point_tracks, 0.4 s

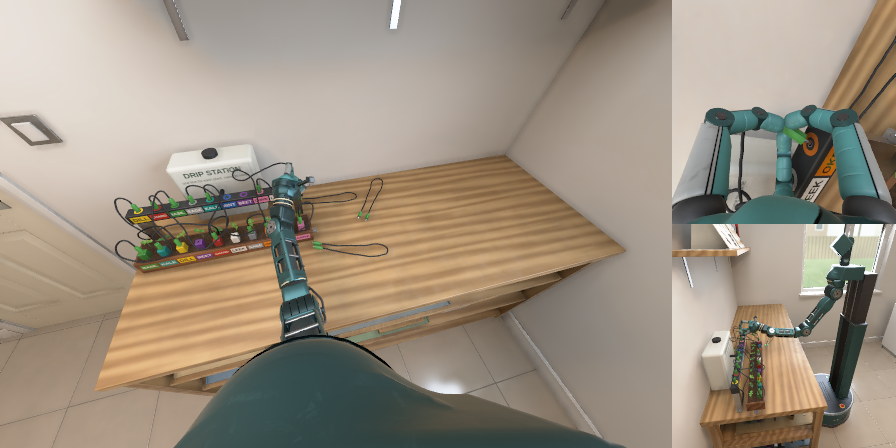R -159 -175 811, 1 -59 81, -7 81 58, 7, tips 0 -9 134, 8 5 138, -15 9 137. Base. Camera 709, 0 -64 -77
0: (284.8, 190.1, 0.714)
1: (290.9, 171.1, 0.804)
2: (291.2, 178.1, 0.819)
3: (0.000, -0.009, 0.134)
4: (0.008, 0.005, 0.138)
5: (-0.015, 0.009, 0.137)
base: (0.000, 0.000, 0.000)

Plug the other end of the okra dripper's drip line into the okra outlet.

0: (284.4, 196.3, 0.712)
1: (290.7, 177.6, 0.804)
2: (291.0, 182.8, 0.816)
3: (0.000, -0.002, 0.128)
4: (-0.013, -0.007, 0.120)
5: (0.006, -0.003, 0.121)
